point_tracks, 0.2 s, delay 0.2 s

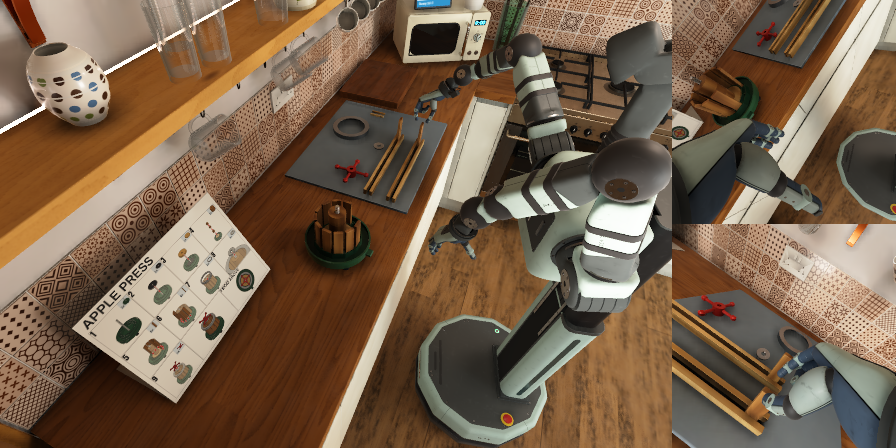R 326 -396 1410, -16 85 51, -91 -33 26, 16, tips 12 19 104, 13 59 105, 5 36 62, -9 34 55. L 309 71 975, 39 70 60, 70 20 -68, 81, tips 13 10 103, 18 -89 104, 3 -89 105, -11 -90 102. Base. Camera 941, -1 -66 -75
0: (430.5, 84.9, 1.349)
1: (426.0, 119.1, 1.405)
2: (416.8, 116.7, 1.415)
3: (0.012, 0.019, 0.104)
4: (0.013, 0.059, 0.105)
5: (0.005, 0.036, 0.062)
6: (-0.009, 0.034, 0.055)
10: (443.8, 217.6, 0.903)
11: (471.9, 255.1, 0.941)
12: (436.4, 245.4, 1.010)
13: (0.013, 0.010, 0.103)
14: (0.018, -0.089, 0.104)
15: (0.003, -0.089, 0.105)
16: (-0.011, -0.090, 0.102)
base: (0.000, 0.000, 0.000)

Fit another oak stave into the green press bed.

0: (430.3, 85.6, 1.352)
1: (425.7, 119.6, 1.408)
2: (416.6, 117.2, 1.418)
5: (0.005, 0.037, 0.062)
6: (-0.009, 0.034, 0.056)
10: (443.7, 218.0, 0.902)
11: (471.8, 255.4, 0.941)
12: (436.3, 245.7, 1.009)
